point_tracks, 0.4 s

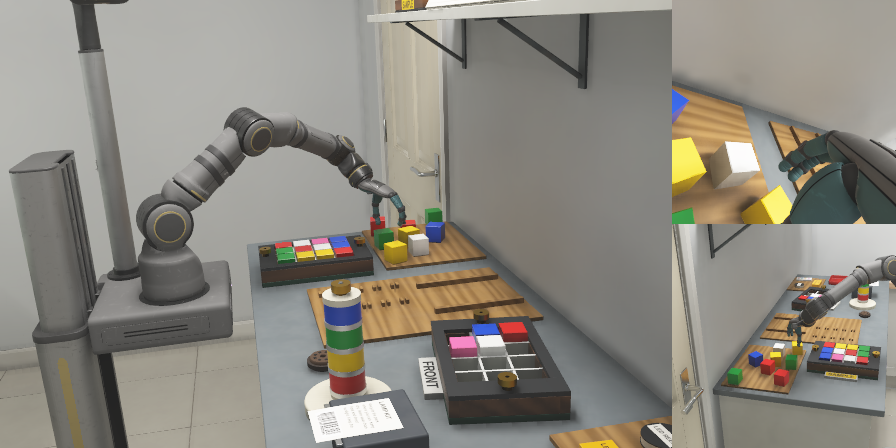R 133 -8 1717, 21 95 22, 73 0 -68, 62, tips 13 2 105, 18 76 106, 3 76 105. Base. Camera 1493, -7 -96 -28
0: (379.5, 172.7, 1.691)
1: (376.1, 219.7, 1.745)
2: (402.0, 219.5, 1.689)
3: (0.013, 0.002, 0.105)
4: (0.018, 0.076, 0.106)
5: (0.003, 0.076, 0.105)
base: (0.000, 0.000, 0.000)

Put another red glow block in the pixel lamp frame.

0: (371.1, 163.2, 1.809)
1: (364.5, 208.9, 1.852)
2: (394.6, 204.9, 1.829)
4: (0.018, 0.077, 0.106)
